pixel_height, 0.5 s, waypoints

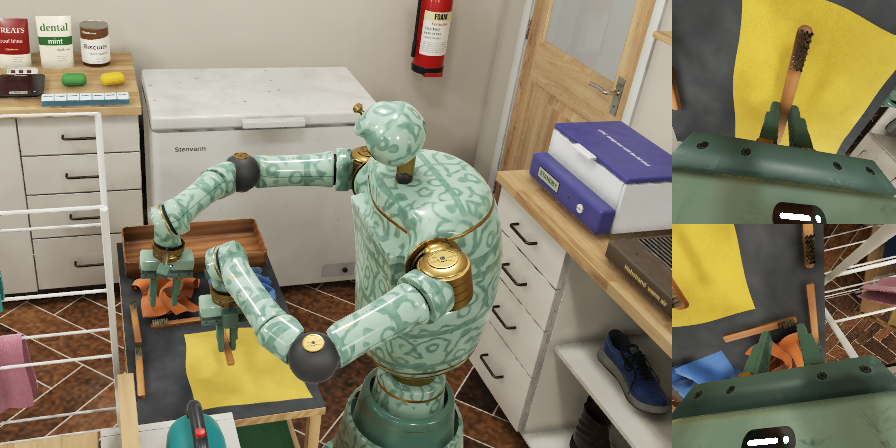R -299 1045 1413, -9 100 -2, -95 -9 -30, 36. L -144 1069 1302, 1 100 0, 96 -1 28, 14. Base. Camera 1132, 4 50 87, 100 -8 0

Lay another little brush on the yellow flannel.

R163312048499500500500 L225357025501500500486 B500500500
